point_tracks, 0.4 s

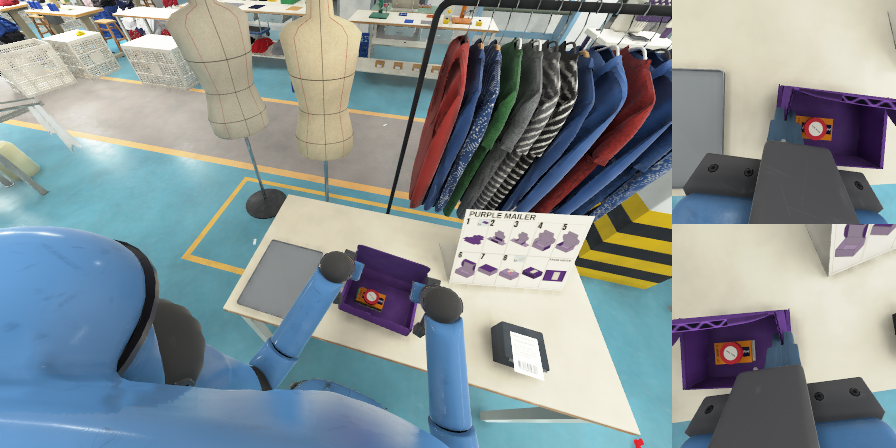R 264 201 731, 18 14 97, 96 21 -20, 2. L 50 135 787, 22 15 96, 90 35 -26, 2. Camera 882, 0 -63 -78
0: (430.9, 296.1, 0.614)
1: (418.8, 288.9, 0.733)
2: (426.3, 290.9, 0.729)
10: (343.4, 265.2, 0.671)
11: (353.4, 265.9, 0.784)
12: (347.2, 263.3, 0.790)

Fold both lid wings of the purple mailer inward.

0: (416.1, 328.6, 0.627)
1: (413.3, 302.9, 0.740)
2: (419.8, 305.8, 0.736)
10: (338.1, 298.1, 0.681)
11: (350.5, 280.0, 0.791)
12: (344.4, 278.3, 0.796)
